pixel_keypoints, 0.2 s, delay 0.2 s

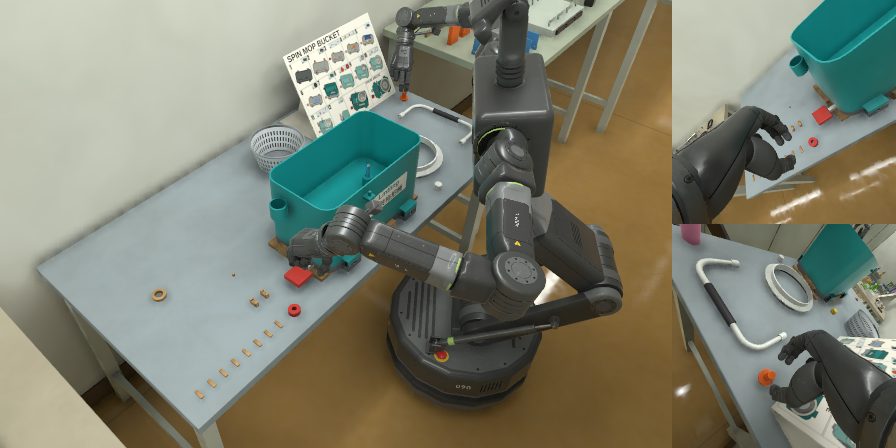R 246 -501 2029, 0 70 71, -19 70 -69, 41, tips 15 19 124, 23 74 125, 7 75 125, -10 40 66, -22 39 59. L -47 92 1212, 0 71 71, 75 47 -46, 22, tips 15 -28 124, 23 -65 125, 6 -66 125, -10 -40 66, -22 -40 59. Base. Camera 1848, 0 -71 -71

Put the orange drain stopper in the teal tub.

R570250505568290503566302507t500505500i500496500m500495500r500500500l500500500 L476504499484569500471556498t499500500i499501500m500500500r500500500l500500499 B500500500
